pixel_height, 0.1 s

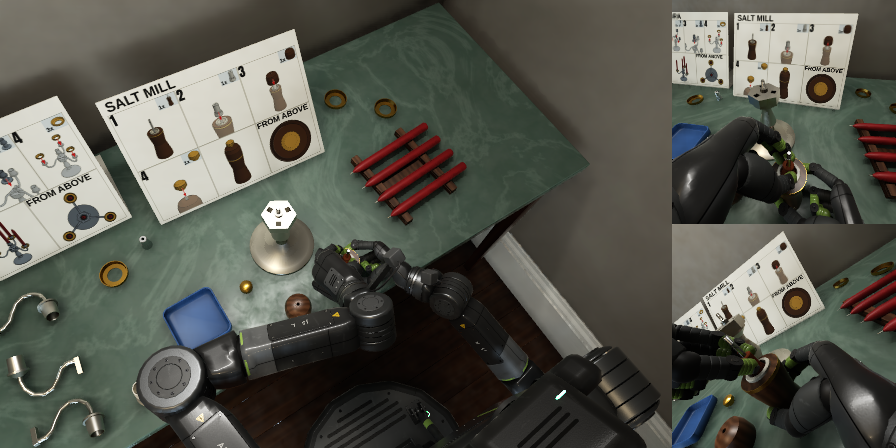R 75 994 351, -93 34 -17, -18 0 98, 38, tips 15 20 124, 23 72 125, 6 73 125, -10 43 56, -22 42 51. L 71 923 346, 28 82 50, 87 0 -50, 13, tips 15 -34 124, 24 -58 125, 7 -65 125, -10 -40 64, -21 -39 58. Base. Camera 1055, 5 91 41, 100 -6 0

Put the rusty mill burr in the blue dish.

R344268062500500500485t503535488i498481494m499484495r500499500l500500500 L346255149500500500487t501494498i499505499m500504499r500500498l501500498 B500500500
